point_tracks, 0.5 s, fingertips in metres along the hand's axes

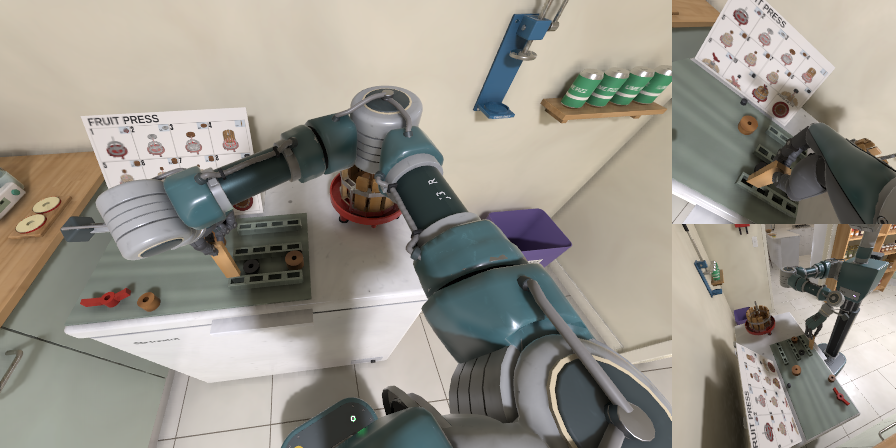R -240 41 500, 0 64 77, -12 -76 63, 7, tips 15 34 124, 24 56 127, 7 56 125, -10 40 62, -21 38 55. Base. Camera 595, 0 -63 -77
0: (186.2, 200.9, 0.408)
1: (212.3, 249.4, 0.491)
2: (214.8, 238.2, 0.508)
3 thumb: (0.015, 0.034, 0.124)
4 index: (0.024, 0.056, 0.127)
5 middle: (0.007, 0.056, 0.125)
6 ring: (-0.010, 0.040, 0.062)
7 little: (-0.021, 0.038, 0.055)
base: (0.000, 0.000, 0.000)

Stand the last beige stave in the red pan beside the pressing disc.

0: (185.5, 201.6, 0.408)
1: (212.0, 248.5, 0.494)
2: (213.9, 240.2, 0.506)
3 thumb: (0.018, 0.052, 0.118)
4 index: (0.022, 0.046, 0.123)
5 middle: (0.006, 0.048, 0.121)
7 little: (-0.020, 0.038, 0.055)
